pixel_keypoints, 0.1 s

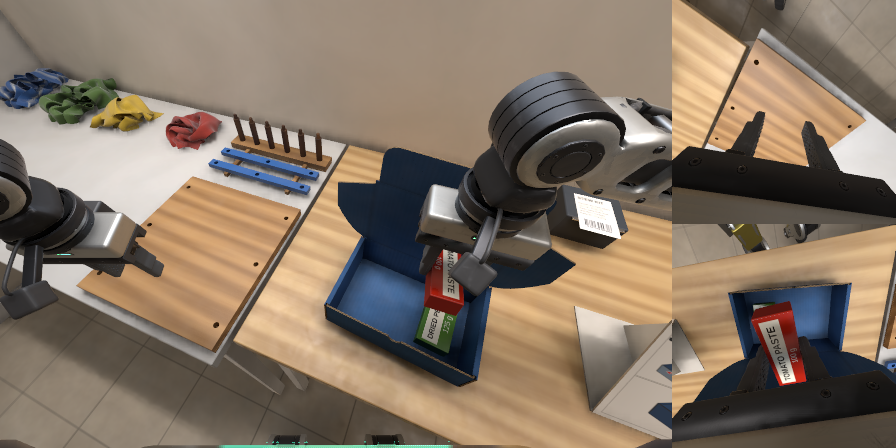R 144 60 357, -2 60 80, -95 -26 17, 39. L -301 66 405, 0 50 87, -100 0 0, 50. Base. Head 0 52. Camera 541, 0 -62 -79

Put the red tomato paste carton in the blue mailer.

R615523645606589622570569625 L230506500 B500500500
